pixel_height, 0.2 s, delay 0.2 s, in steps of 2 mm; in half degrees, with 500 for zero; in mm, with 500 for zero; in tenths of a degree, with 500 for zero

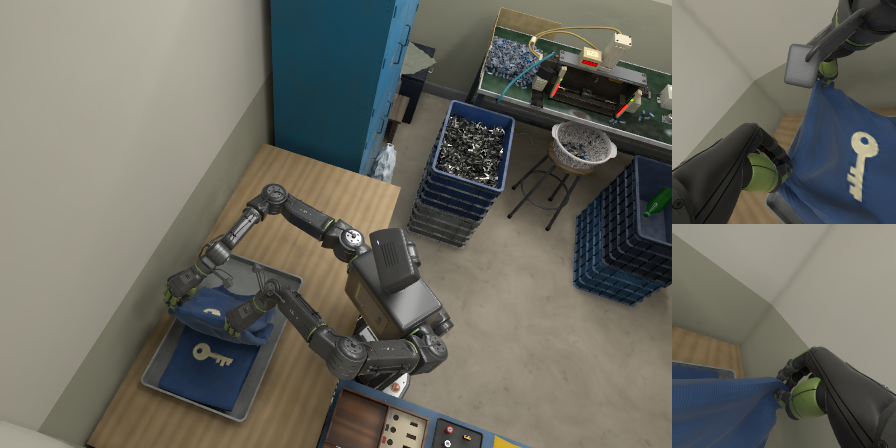R -386 1435 571, -34 90 -28, -70 -44 -57, 1, tips 18 43 122, 25 61 126, 4 58 127, -13 50 121, -28 52 110. L -190 1433 505, -17 98 -9, 86 19 47, 0, tips 17 -47 122, 17 -60 126, 4 -56 125, -13 -51 121, -27 -52 109. Base. Camera 2490, 8 84 53, 100 -9 0

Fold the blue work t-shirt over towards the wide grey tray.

R176305525500500500499t502526487i496478491m500487494r500501500l500500500 L235327526t502475487i503522491m500508496r500500500l500500500 B500500500
